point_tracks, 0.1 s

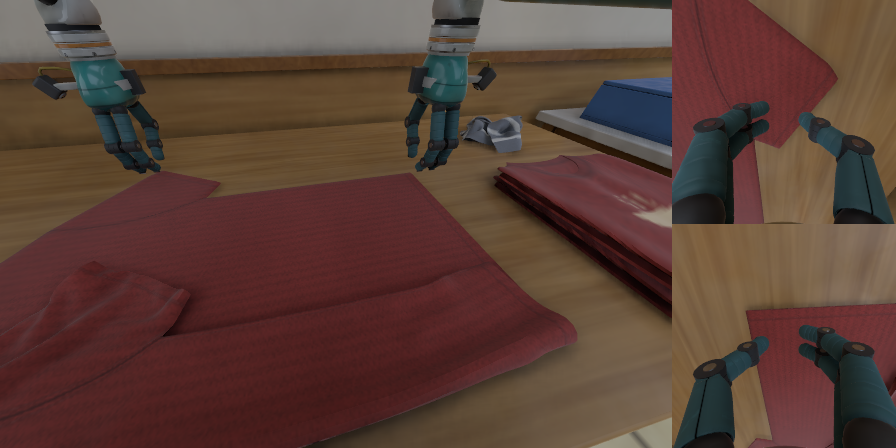R 150 -122 405, -1 74 67, 23 65 -72, 33, tips 0 -25 145, 12 24 147, -12 24 147. L -334 -119 410, 1 75 66, -20 -65 73, 32, tips 0 25 145, 12 -24 146, -12 -24 146. Base. Head 0 42. Camera 1051, 0 -74 -67
0: (440.4, 75.7, 0.325)
1: (412.0, 148.6, 0.424)
2: (426.6, 161.3, 0.386)
3: (0.000, -0.025, 0.145)
4: (0.012, 0.024, 0.147)
5: (-0.012, 0.024, 0.147)
10: (105.0, 79.9, 0.330)
11: (155.9, 151.3, 0.429)
12: (144.4, 163.9, 0.390)
13: (0.000, 0.025, 0.145)
14: (0.012, -0.024, 0.146)
15: (-0.012, -0.024, 0.146)
base: (0.000, 0.000, 0.000)
head: (-0.001, 0.733)

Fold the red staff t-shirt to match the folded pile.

0: (428.4, 81.2, 0.345)
1: (403.8, 149.2, 0.445)
2: (417.0, 161.7, 0.407)
3: (0.000, -0.025, 0.146)
10: (104.6, 86.6, 0.347)
11: (153.6, 153.7, 0.446)
12: (142.4, 166.1, 0.408)
